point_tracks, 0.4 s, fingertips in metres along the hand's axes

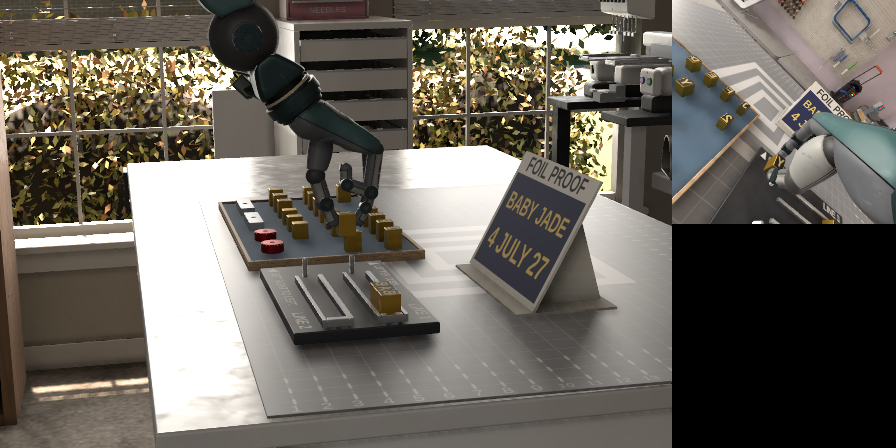R 13 -10 1282, 2 98 22, 98 -6 18, 7, tips 16 31 124, 16 60 125, 6 45 64. Base. Camera 348, -2 -98 -22
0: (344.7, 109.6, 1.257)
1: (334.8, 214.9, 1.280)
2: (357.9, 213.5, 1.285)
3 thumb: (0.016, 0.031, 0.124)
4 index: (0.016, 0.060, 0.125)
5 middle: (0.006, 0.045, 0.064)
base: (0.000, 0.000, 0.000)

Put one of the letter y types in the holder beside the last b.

0: (344.6, 109.3, 1.257)
1: (337.7, 214.4, 1.281)
2: (354.8, 213.4, 1.284)
3 thumb: (0.016, 0.042, 0.120)
4 index: (0.018, 0.047, 0.121)
5 middle: (0.006, 0.045, 0.063)
base: (-0.104, 0.000, -0.002)
